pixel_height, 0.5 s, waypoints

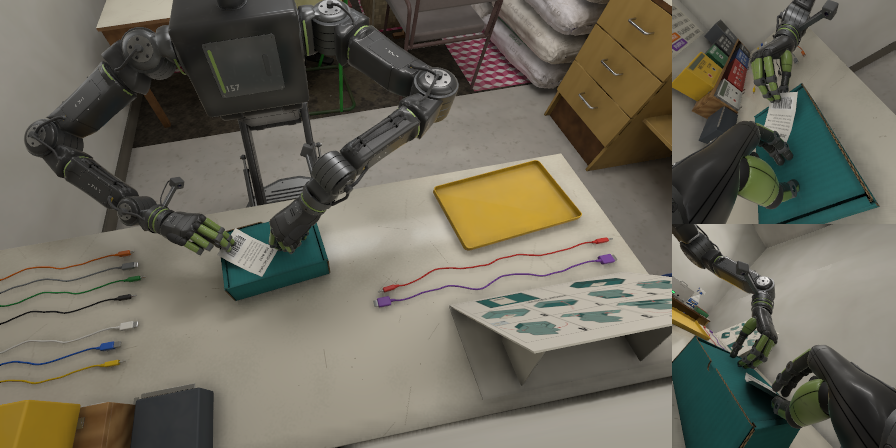R -278 653 351, 71 63 -31, 57 -78 -25, 5, tips 15 35 124, 24 54 126, 7 55 126, -10 40 67, -21 40 59. L -130 666 369, -1 100 0, 92 1 39, 26, tips 15 -26 125, 24 -66 125, 7 -67 126, -10 -40 66, -21 -39 59. Base. Camera 755, -4 85 52, 100 5 0

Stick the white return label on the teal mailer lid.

R227244099500500500495t500507500i499494499m500496500r500500500l500500500 L294239082501500500502t498502500i500500500m499500500r500500500l500500500 B501500500
